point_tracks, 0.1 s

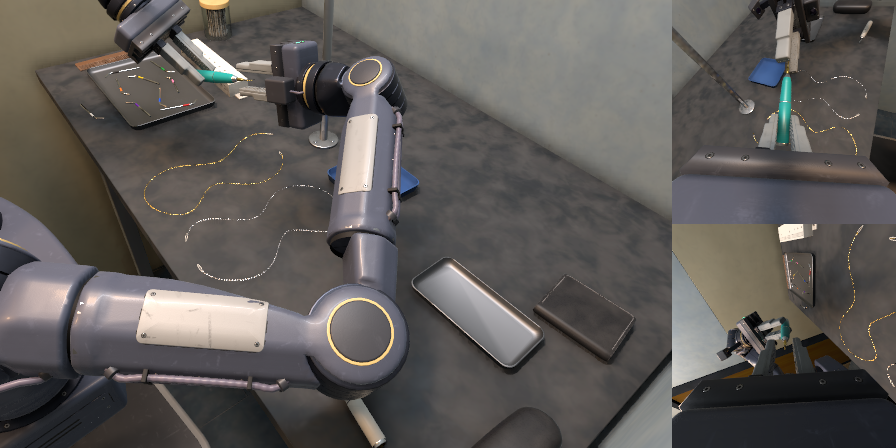R -132 -216 715, -81 -24 53, 5 88 48, 24. L -215 -243 764, 70 65 31, -50 75 -43, 17. Camera 561, 5 -71 -71
0: (309.7, 85.6, 0.651)
1: (244.9, 62.9, 0.704)
2: (249.1, 93.2, 0.725)
10: (138.7, 12.2, 0.727)
11: (193.1, 78.2, 0.756)
12: (207.5, 64.2, 0.772)

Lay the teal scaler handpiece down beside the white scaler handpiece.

0: (308.9, 85.7, 0.651)
1: (248.6, 63.3, 0.711)
2: (243.9, 93.5, 0.718)
10: (138.7, 12.1, 0.727)
11: (196.5, 74.8, 0.759)
12: (204.3, 67.2, 0.768)
